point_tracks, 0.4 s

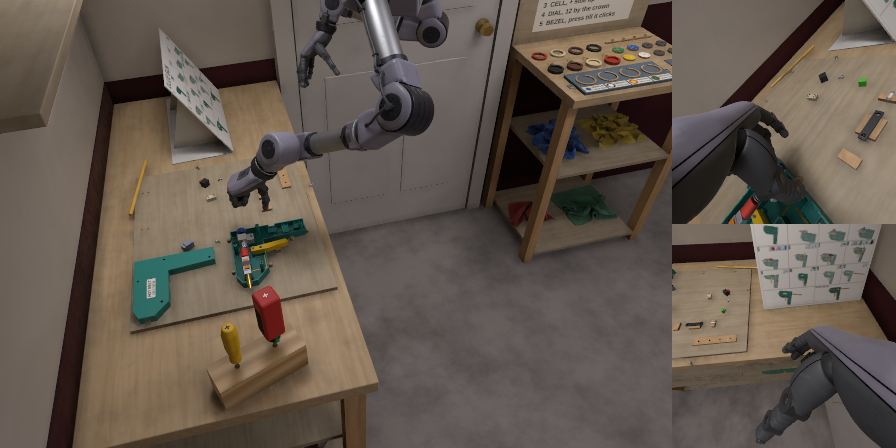R -50 -454 1664, 29 94 18, -89 20 40, 96, tips 15 -12 123, 26 105 124, 5 106 125, -16 106 122, -40 102 103. L -224 -50 1383, 4 72 70, 99 7 -12, 45, tips 15 -5 125, 24 -88 126, 5 -43 75, -11 -40 66, -27 -37 59. Base. Camera 1846, -4 -73 -68
0: (307.3, 38.1, 1.642)
1: (335.4, 71.0, 1.640)
2: (302.5, 82.4, 1.687)
3: (0.015, -0.012, 0.123)
4: (0.026, 0.105, 0.124)
5: (0.005, 0.106, 0.125)
6: (-0.016, 0.106, 0.122)
7: (-0.040, 0.102, 0.103)
10: (240.8, 167.1, 1.300)
11: (260.5, 204.5, 1.379)
12: (235.9, 203.0, 1.387)
13: (0.015, -0.005, 0.125)
14: (0.024, -0.088, 0.126)
15: (0.005, -0.043, 0.075)
16: (-0.011, -0.040, 0.066)
17: (-0.027, -0.037, 0.059)
base: (0.000, 0.000, 0.000)

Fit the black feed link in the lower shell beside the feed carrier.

0: (307.3, 38.0, 1.642)
1: (335.4, 71.0, 1.640)
2: (302.5, 82.4, 1.687)
10: (245.0, 155.6, 1.337)
11: (262.1, 195.9, 1.408)
12: (242.4, 188.3, 1.434)
15: (0.005, -0.043, 0.074)
16: (-0.012, -0.041, 0.066)
17: (-0.027, -0.038, 0.059)
